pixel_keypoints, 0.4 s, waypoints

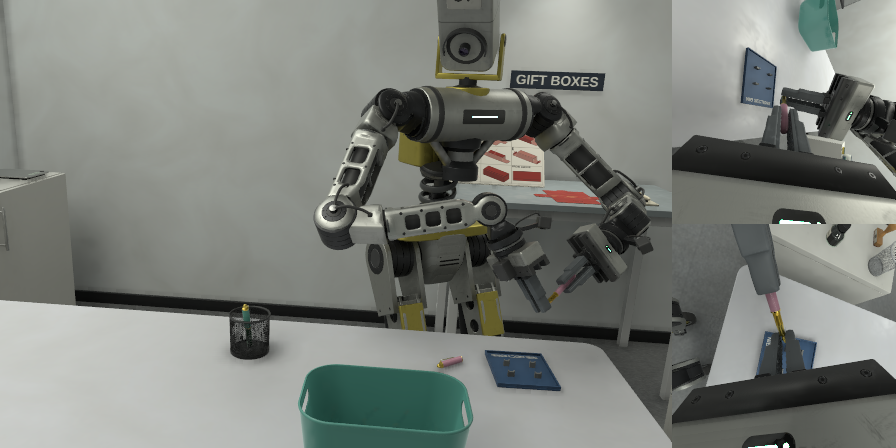R 389 153 1123, 49 87 4, 33 -14 -93, 7. L 448 115 1149, -75 58 -32, -60 -80 -4, 10. Base. Camera 528, 3 -97 -25

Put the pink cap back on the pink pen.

R671538500693621510711620489 L765532500725579500732594500 B500500500
